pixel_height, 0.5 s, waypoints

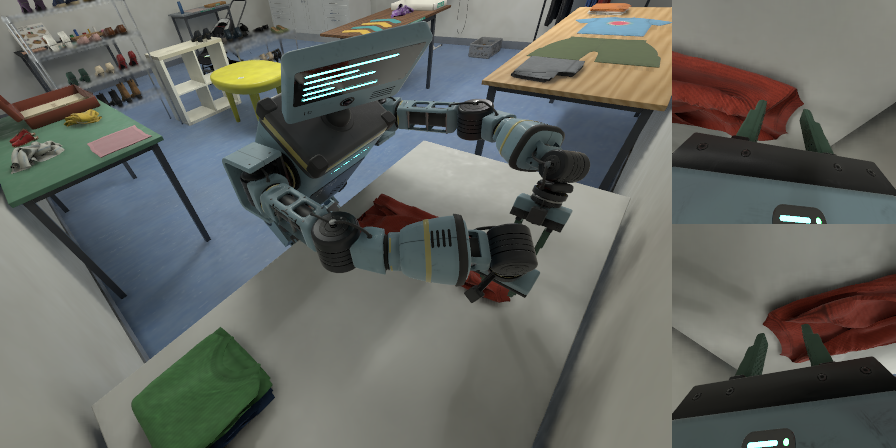R 299 614 419, 23 92 30, -73 -4 68, 49. L 399 616 529, -27 93 -27, 74 2 -68, 48. Base. Camera 669, -8 67 73, 99 12 0

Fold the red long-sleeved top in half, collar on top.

R495291021504499504500 L517255020504500504500
